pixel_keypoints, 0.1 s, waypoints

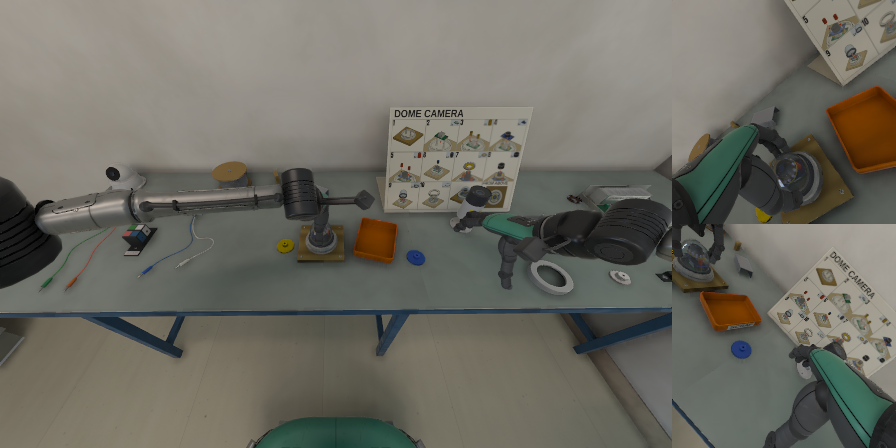R 305 66 477, 0 66 75, -26 -72 64, 96, tips 15 -27 114, 21 120 115, 4 121 116, -13 120 113, -28 114 95. L -37 12 549, 0 68 74, -1 74 -68, 52, tips 15 -9 125, 24 -76 126, 6 -76 125, -10 -43 56, -22 -42 51. Base. Head 0 32. Camera 1176, 0 -68 -74

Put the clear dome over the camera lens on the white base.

R702501455686597460643526466t500506503i500488507m500489507r500489507l500490508 L481445491483523489485486498t500501500i500497500m500498500r500500500l501501501 B500500500 E502502
